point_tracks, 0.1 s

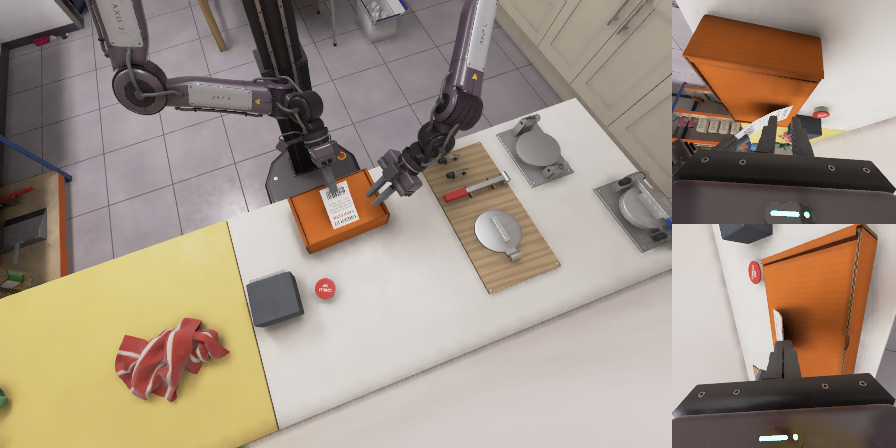R -9 -97 795, 30 86 41, -23 -36 91, 0. L 99 -70 785, -59 56 58, 46 82 -33, 18. Base. Camera 847, -5 -35 -93
0: (316.9, 142.7, 0.745)
1: (332.4, 187.5, 0.786)
2: (330.8, 185.6, 0.804)
10: (406.0, 165.4, 0.716)
11: (376.4, 202.1, 0.779)
12: (369.1, 190.7, 0.792)
base: (0.000, 0.000, 0.000)

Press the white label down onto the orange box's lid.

0: (316.5, 144.8, 0.768)
1: (331.7, 188.2, 0.808)
2: (330.1, 186.4, 0.827)
10: (394.2, 171.6, 0.723)
11: (365.9, 207.5, 0.786)
12: (358.9, 196.1, 0.799)
